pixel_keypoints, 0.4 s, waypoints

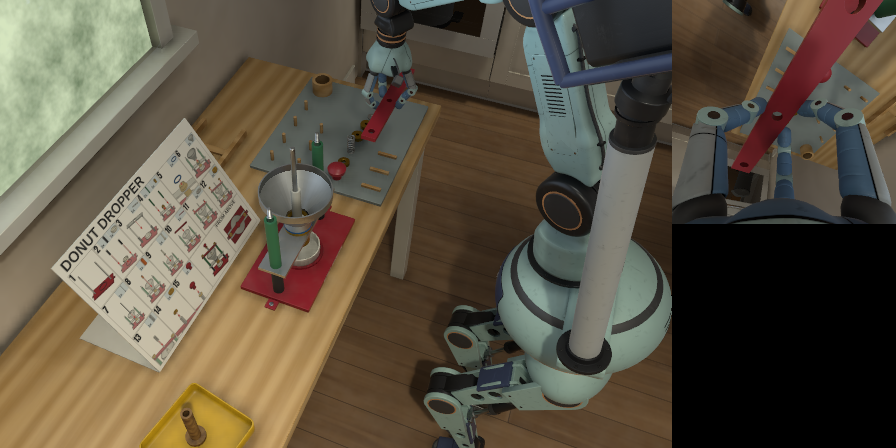R 109 -274 1385, -1 64 77, -92 -30 24, 37, tips 0 -30 147, 21 13 145, -21 13 146. Base. Camera 1120, 0 -64 -77

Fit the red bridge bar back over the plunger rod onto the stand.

R533193410540276417521268415t500510496i500493499m500492499 B500500500
